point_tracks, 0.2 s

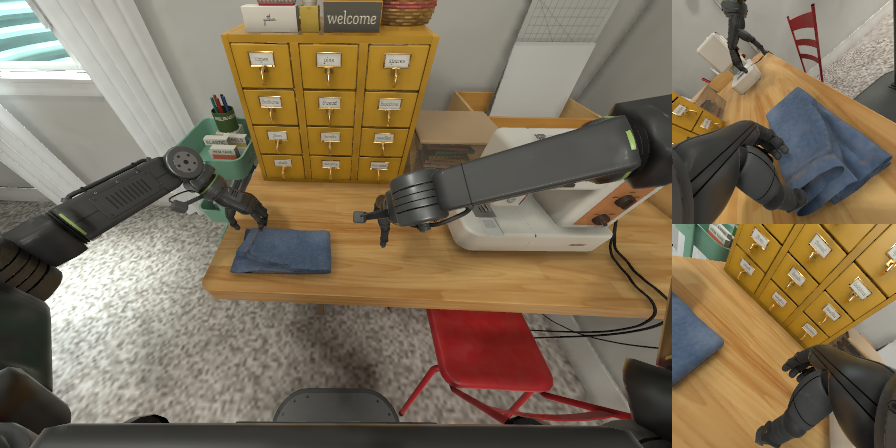R 101 9 508, -1 66 75, 1 -75 66, 72, tips 12 -3 104, 18 82 105, 3 81 105, -11 82 103, -24 82 89. L -229 7 590, -3 68 74, -100 0 -3, 47, tips 13 -9 105, 18 -69 105, 3 -70 105, -11 -70 103, -23 -68 92. Base. Camera 1267, 0 -66 -75
0: (389.5, 185.0, 0.418)
1: (382.2, 243.1, 0.478)
2: (377.2, 212.3, 0.538)
3: (0.012, -0.003, 0.104)
4: (0.018, 0.082, 0.105)
5: (0.003, 0.081, 0.105)
6: (-0.011, 0.082, 0.103)
7: (-0.024, 0.082, 0.089)
10: (234.1, 189.8, 0.501)
11: (235.1, 225.6, 0.589)
12: (261.0, 225.7, 0.591)
13: (0.013, -0.009, 0.105)
14: (0.018, -0.069, 0.105)
15: (0.003, -0.070, 0.105)
16: (-0.011, -0.070, 0.103)
17: (-0.023, -0.068, 0.092)
base: (0.000, 0.000, 0.000)

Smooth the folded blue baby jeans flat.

0: (389.6, 185.1, 0.418)
1: (382.3, 243.1, 0.478)
2: (377.3, 212.3, 0.538)
4: (0.018, 0.081, 0.105)
10: (226.4, 195.6, 0.492)
11: (229.4, 231.5, 0.578)
12: (252.7, 232.0, 0.579)
13: (0.013, -0.013, 0.105)
14: (0.018, -0.064, 0.105)
15: (0.003, -0.065, 0.105)
16: (-0.011, -0.065, 0.103)
17: (-0.023, -0.066, 0.091)
